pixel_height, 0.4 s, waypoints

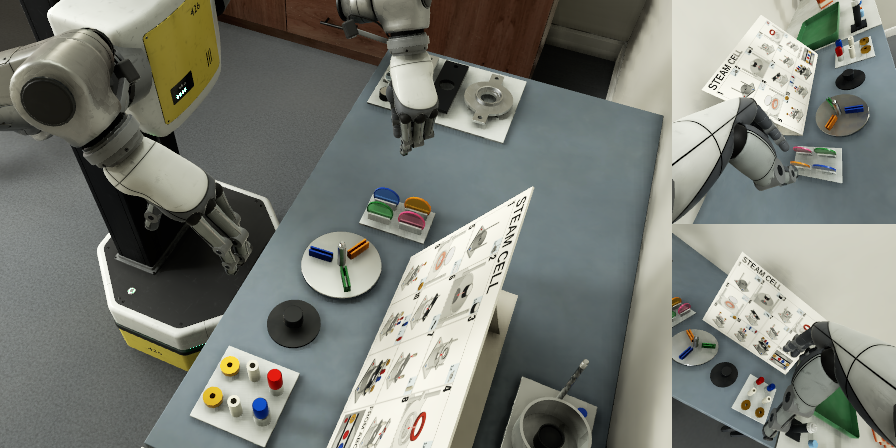R -162 626 468, 0 100 0, 92 0 -40, 104, tips 9 -10 133, 25 112 135, 7 113 135, -11 113 131. L 120 763 767, 0 100 0, -23 0 97, 14, tips 15 -26 134, 17 -67 136, 7 -47 81, -11 -43 71. Camera 933, 1 79 61, 100 -1 0

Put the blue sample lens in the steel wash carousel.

R196232307500500500500 L392159129500535501488t501494500i500501500m500500499r501500500
